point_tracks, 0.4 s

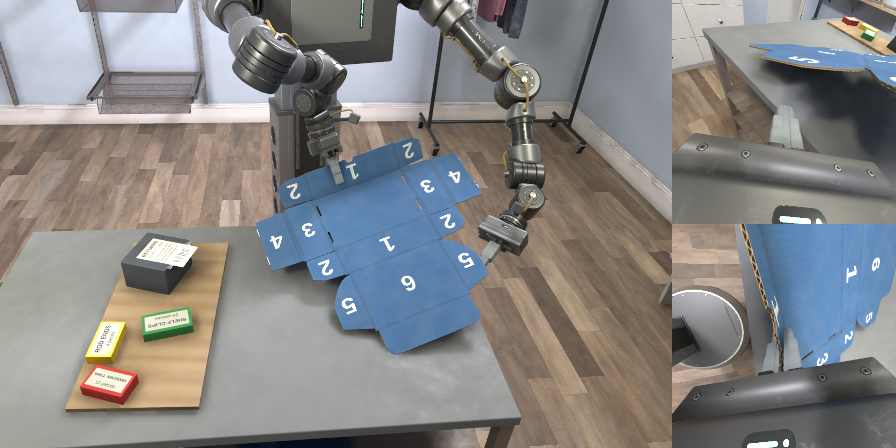R 5 -115 1391, 30 89 34, 24 28 -93, 3. L 349 95 1317, -62 71 -32, -74 -41 54, 0. Base. Camera 876, 4 -82 -57
0: (322.4, 132.5, 1.350)
1: (335.9, 176.6, 1.402)
2: (338.0, 178.4, 1.381)
10: (507.2, 227.1, 1.355)
11: (477.1, 261.1, 1.323)
12: (484.5, 264.8, 1.312)
base: (0.000, 0.000, 0.000)

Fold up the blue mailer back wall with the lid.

0: (322.4, 132.8, 1.350)
1: (336.3, 176.8, 1.401)
2: (338.2, 178.5, 1.382)
10: (502.8, 230.0, 1.345)
11: (472.5, 264.4, 1.312)
12: (479.9, 268.2, 1.302)
